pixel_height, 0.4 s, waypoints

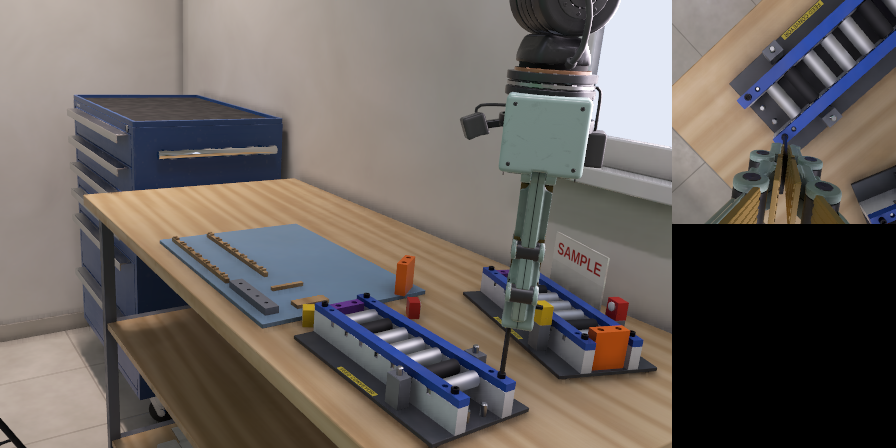R 225 286 701, 0 100 0, 29 0 96, 4. Base. Camera 429, 2 27 96, 100 -6 0

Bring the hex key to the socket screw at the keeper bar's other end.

R519308142500513500496 B500500500
